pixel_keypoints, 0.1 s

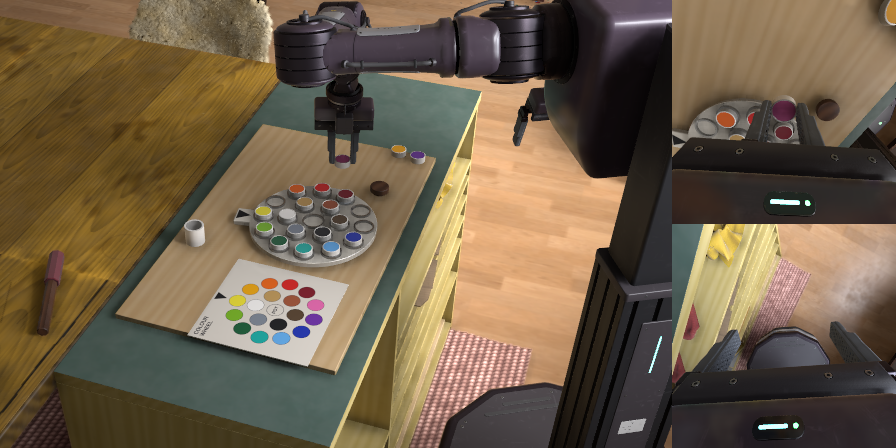R 423 -177 1915, -8 60 79, 98 -10 17, 110. L 13 -132 1852, -2 79 61, 100 0 3, 30. Base. Camera 1100, 2 -80 -61

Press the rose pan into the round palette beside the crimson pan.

R723305500 L515339480524420481503420481 B500500500
